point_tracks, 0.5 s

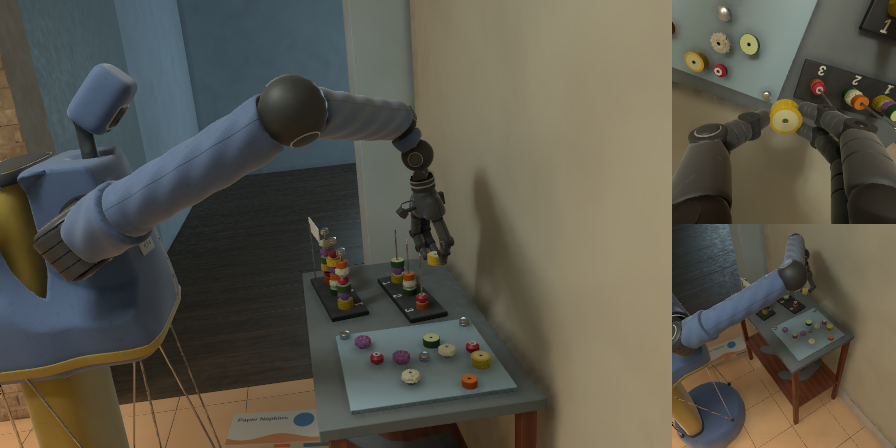R 255 75 1415, 23 91 35, -41 -23 88, 33, tips 0 -28 176, 15 28 178, -15 27 178. Base. Camera 736, -9 -95 -31
0: (426.7, 209.2, 1.374)
1: (440.8, 255.2, 1.392)
2: (429.0, 249.4, 1.439)
3: (0.000, -0.028, 0.176)
4: (0.015, 0.028, 0.178)
5: (-0.015, 0.027, 0.178)
base: (0.000, 0.000, 0.000)

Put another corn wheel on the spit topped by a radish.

0: (409.9, 192.9, 1.438)
1: (421.1, 237.0, 1.459)
2: (415.6, 232.9, 1.494)
3: (0.000, -0.020, 0.174)
4: (0.015, 0.022, 0.176)
5: (-0.015, 0.020, 0.176)
